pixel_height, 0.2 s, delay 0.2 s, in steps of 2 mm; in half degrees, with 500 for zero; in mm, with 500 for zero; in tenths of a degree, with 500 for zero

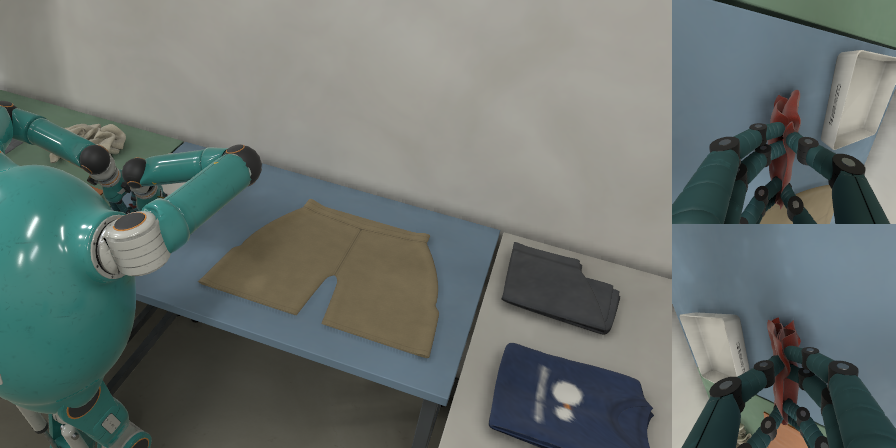R -377 1192 1576, 8 88 47, -30 47 -83, 0, tips 0 -8 146, 12 8 146, -12 6 148. L -453 1194 1606, 24 88 40, 31 -46 83, 0, tips 0 11 144, 12 -7 145, -12 -3 146. Base. Camera 2093, 5 60 80, 100 -9 0

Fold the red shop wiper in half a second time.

R155215454495500501500t500514493i500492496m500487494 L128207453495500502500t500490496i500506498m500508496 B500500500
